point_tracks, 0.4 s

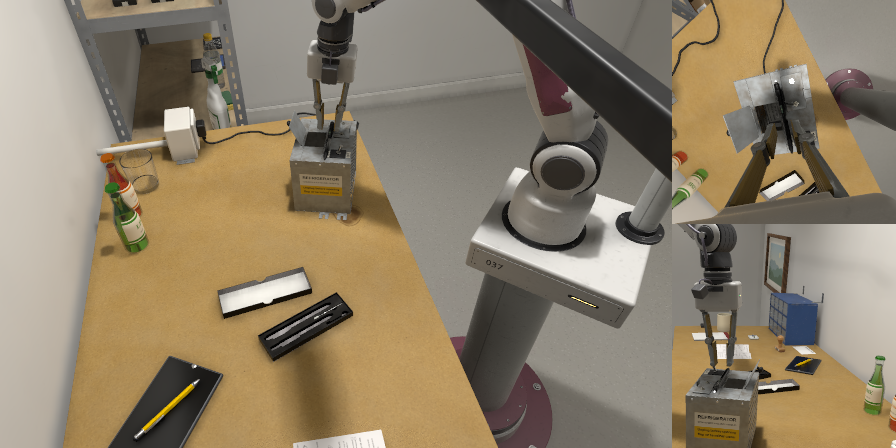R -16 -235 1154, -5 68 73, 99 12 -4, 26. Camera 1629, -2 -71 -71
0: (330.6, 73.0, 1.067)
1: (318.2, 119.0, 1.155)
2: (338.1, 121.2, 1.153)

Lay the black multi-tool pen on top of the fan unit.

0: (349.1, 51.7, 1.011)
1: (330.3, 99.3, 1.101)
2: (351.0, 103.2, 1.102)
